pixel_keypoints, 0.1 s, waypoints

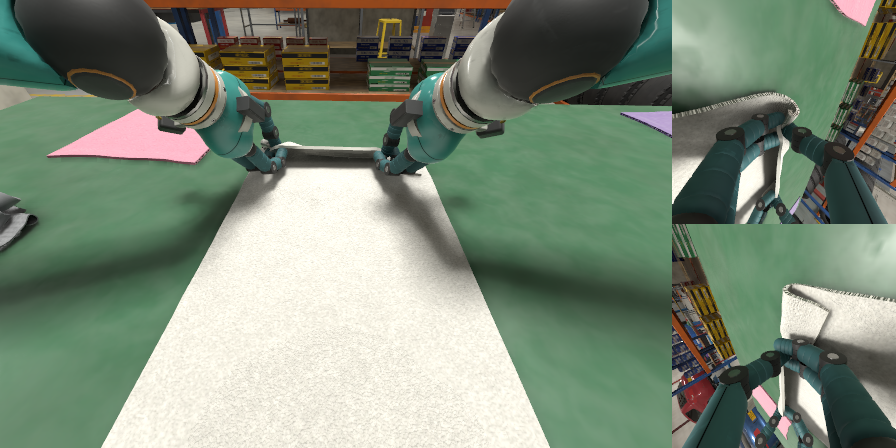R 77 -109 387, -26 3 97, 1 100 -3, 0, tips 0 0 144, 12 -2 143, -12 6 147. L -94 -118 395, 25 2 97, 0 -100 2, 0, tips 0 5 145, 12 -7 148, -12 -9 143. Base. Head 0 43. Camera 1037, 0 -73 -68

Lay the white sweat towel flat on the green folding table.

R601337499t500520487i500492496m500482491 L385332500t500489492i500511493m500504499 B500500500
